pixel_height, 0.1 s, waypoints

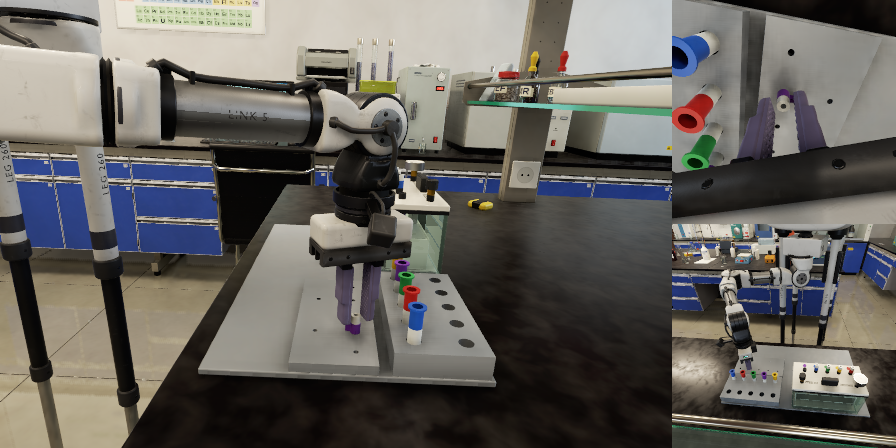R 35 252 455, -1 100 0, -93 0 -37, 20. Base. Camera 302, 1 30 95, 100 -4 0

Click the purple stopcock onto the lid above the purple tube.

R355313046500501499500 B499500500
